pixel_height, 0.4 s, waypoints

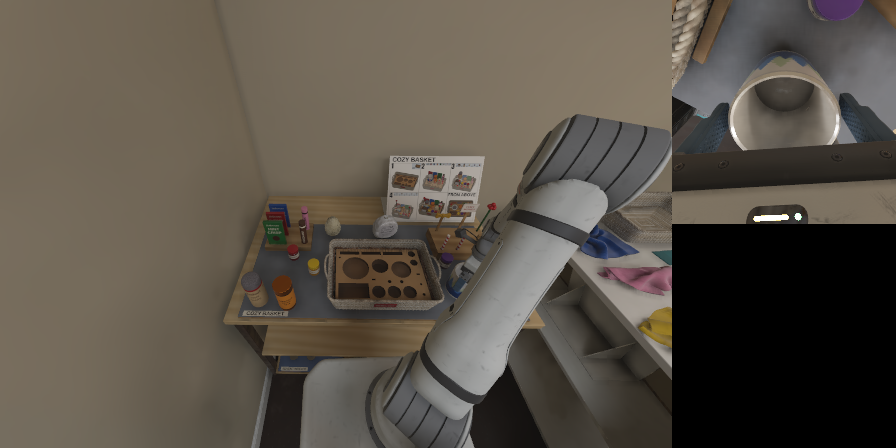R 439 656 411, 0 100 0, 78 0 63, 110. Base. Camera 748, 0 70 71, 100 0 0

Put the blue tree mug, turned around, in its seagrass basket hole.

R466277090500500500460 B500500500
